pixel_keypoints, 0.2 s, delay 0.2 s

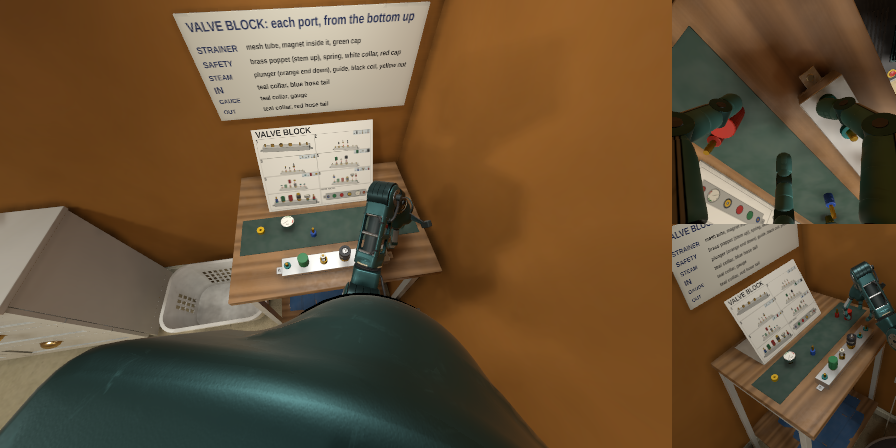R 176 28 754, 0 55 84, -87 41 -27, 80, tips 0 -55 152, 39 22 152, -39 23 152. Base. Head 20 57. Camera 725, 0 -54 -84

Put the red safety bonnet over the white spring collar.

R561467522562494514544507524t500517500i490495500m510494500 B500500500
